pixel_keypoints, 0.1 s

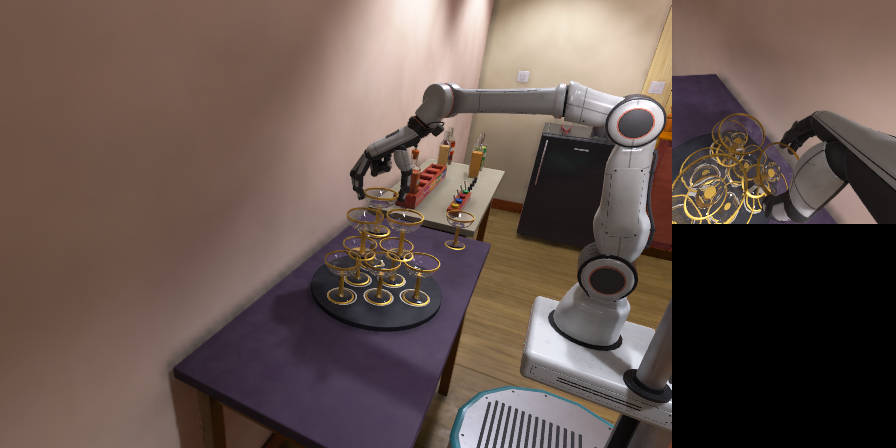R 129 -87 1145, -4 91 41, -99 -9 10, 89, tips 22 12 176, 34 122 178, 9 122 178, -14 61 80, -31 59 73. Base. Camera 674, 5 -91 -42

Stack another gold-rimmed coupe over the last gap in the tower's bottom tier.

R548393501561457502528453501t501516499i499491500m500493499r499500500l501500501 B500500500
